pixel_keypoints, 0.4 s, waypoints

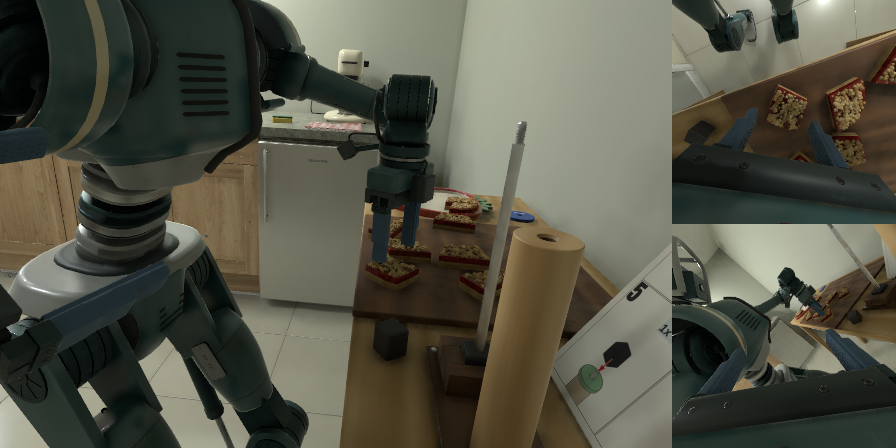R -158 -8 270, 43 -29 86, 69 71 -11, 110. L 87 31 640, -5 94 34, 62 -24 75, 71. Base. Camera 314, 5 -94 -34

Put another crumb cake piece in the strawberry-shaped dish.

R075601500 L564444525570545522539573524 B500500500
